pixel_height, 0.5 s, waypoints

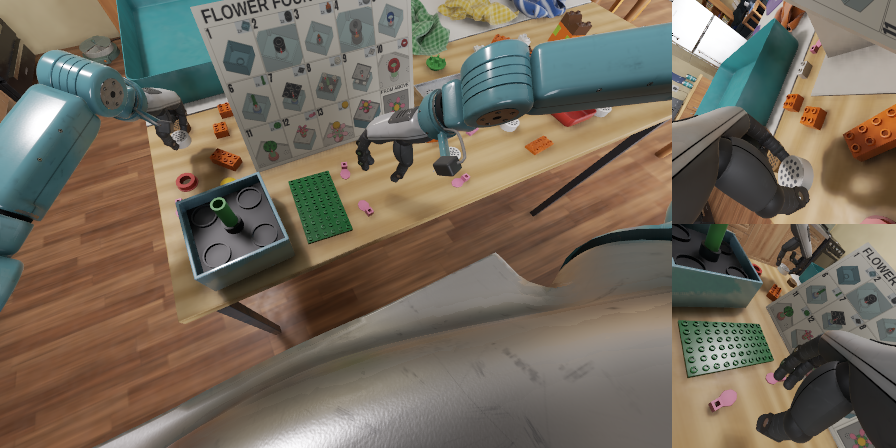R 84 388 315, 1 100 -1, -82 1 58, 42, tips 15 18 125, 24 75 126, 6 75 125. L -345 427 436, -17 99 2, -11 0 -99, 20, tips 15 -22 124, 15 -71 125, 7 -43 70. Base. Camera 490, 0 89 46, 100 0 0

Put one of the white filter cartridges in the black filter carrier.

R380168102500500500501t499499500i500500500m500500500 L174147110500510500485t501490498i501510498m500500496 B500500500
